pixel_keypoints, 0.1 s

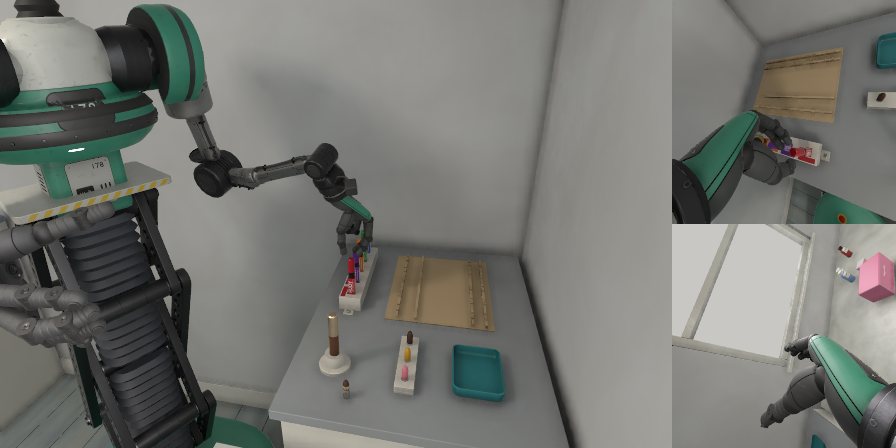R -218 26 381, 97 -25 5, 21 66 -72, 96, tips 15 -12 123, 21 106 124, 4 106 125, -13 107 122, -28 104 102. L 34 58 986, -17 94 30, -86 1 -51, 21, tips 15 -29 124, 24 -65 125, 6 -65 125, -10 -40 66, -21 -39 59. Base. Camera 610, -4 -91 -42

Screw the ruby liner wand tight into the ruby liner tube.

R130594501 L523470511509547502519544505t500497500i500502500m500501500r500500501l499499499 B500500500
